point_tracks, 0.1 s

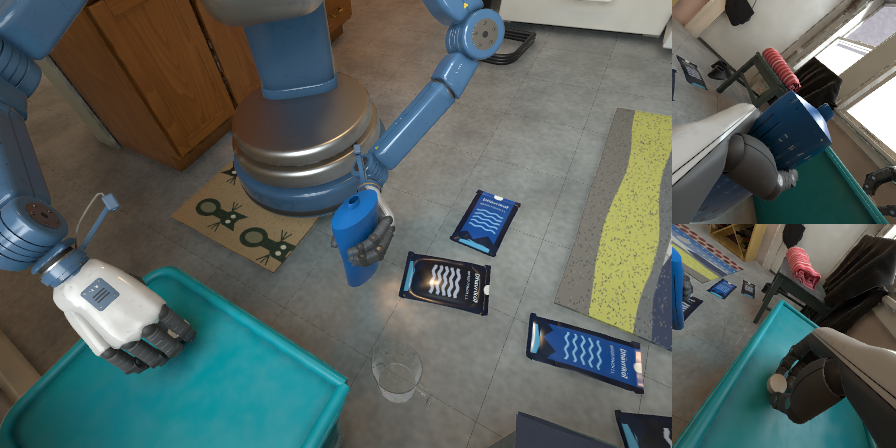R -296 196 641, 16 61 78, 80 39 -46, 23, tips 22 41 176, 31 92 178, 5 79 177, -17 80 173, -40 83 155. L 23 53 815, -66 65 -39, -74 -44 52, 29, tips 21 -40 176, 30 -91 177, 6 -91 177, -18 -91 172, -39 -96 154. Camera 1009, -14 -61 -78
0: (133.2, 301.7, 0.547)
1: (166.0, 324.1, 0.651)
2: (179.8, 336.6, 0.631)
3: (0.022, 0.041, 0.176)
4: (0.031, 0.092, 0.178)
5: (0.005, 0.079, 0.177)
6: (-0.017, 0.080, 0.173)
7: (-0.040, 0.083, 0.155)
10: (376.5, 212.9, 0.862)
11: (337.1, 240.7, 0.828)
12: (353.0, 250.7, 0.802)
13: (0.021, -0.040, 0.176)
14: (0.030, -0.091, 0.177)
15: (0.006, -0.091, 0.177)
16: (-0.018, -0.091, 0.172)
17: (-0.039, -0.096, 0.154)

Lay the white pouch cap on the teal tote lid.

0: (134.1, 302.6, 0.549)
1: (167.6, 326.5, 0.650)
2: (177.4, 335.4, 0.636)
3: (0.022, 0.040, 0.176)
4: (0.032, 0.092, 0.178)
5: (0.005, 0.080, 0.177)
10: (376.6, 212.7, 0.861)
11: (339.5, 242.2, 0.823)
12: (350.7, 249.2, 0.805)
13: (0.023, -0.073, 0.165)
14: (0.029, -0.073, 0.172)
15: (0.007, -0.084, 0.175)
16: (-0.017, -0.085, 0.170)
17: (-0.039, -0.094, 0.154)
